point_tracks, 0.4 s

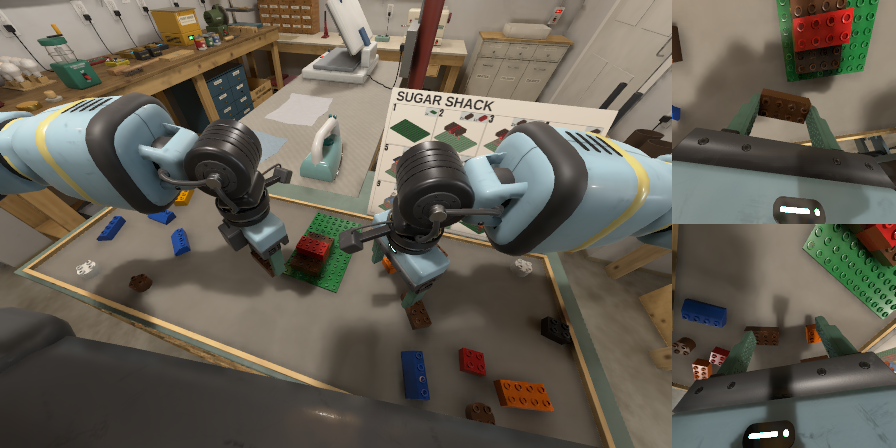R 99 95 397, 0 65 76, -43 -69 59, 84. L -130 61 422, -1 66 75, 73 51 -44, 63. Base. Head 10 49. Camera 443, 0 -66 -75
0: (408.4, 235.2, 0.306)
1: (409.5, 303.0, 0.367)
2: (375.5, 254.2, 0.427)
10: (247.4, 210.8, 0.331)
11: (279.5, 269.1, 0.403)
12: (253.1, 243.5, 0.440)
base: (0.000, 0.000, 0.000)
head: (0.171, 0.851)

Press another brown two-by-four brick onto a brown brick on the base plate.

0: (448.3, 259.3, 0.296)
1: (436.0, 327.8, 0.354)
2: (408.8, 270.0, 0.420)
10: (289.1, 202.1, 0.342)
11: (315.6, 254.0, 0.422)
12: (282.5, 241.3, 0.442)
